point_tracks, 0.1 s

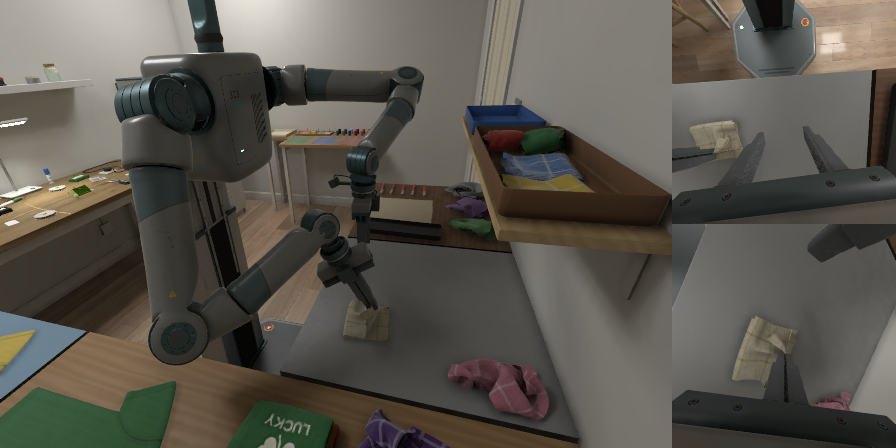R 90 205 813, 49 77 42, 87 -44 -21, 2. L 84 66 954, 6 89 46, 20 -46 86, 70. Camera 1377, -5 -89 -46
0: (348.3, 270.1, 0.763)
1: (366.4, 305.3, 0.815)
2: (374.3, 301.8, 0.811)
10: (362.5, 208.6, 0.899)
11: (365.1, 237.5, 0.993)
12: (361.2, 253.3, 0.915)

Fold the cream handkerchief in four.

0: (358.3, 271.2, 0.769)
1: (370.3, 308.3, 0.820)
2: (378.5, 306.2, 0.816)
10: (362.7, 208.7, 0.899)
11: (365.2, 237.6, 0.993)
12: (361.4, 253.4, 0.915)
